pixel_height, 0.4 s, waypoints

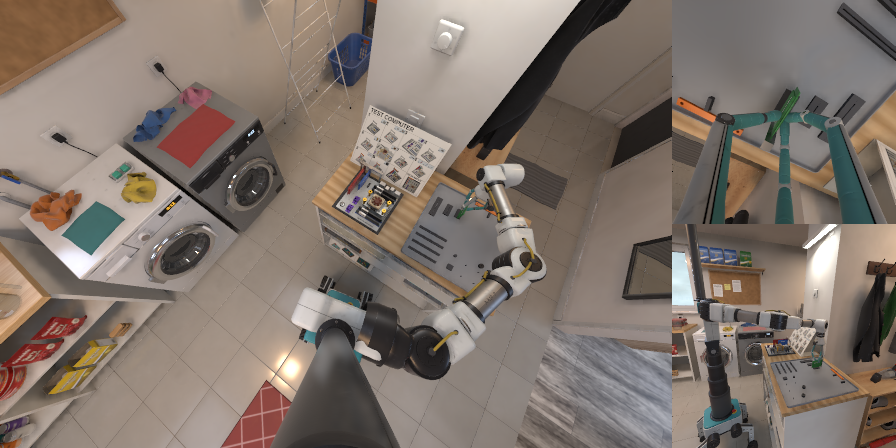R 628 998 469, 0 100 1, -84 -1 55, 2, tips 0 -10 198, 3 4 199, -5 4 198. Base. Camera 1063, -1 93 36, 100 1 0

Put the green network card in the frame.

R462199125500501499529t500523491i473482484m526484486 B500500500
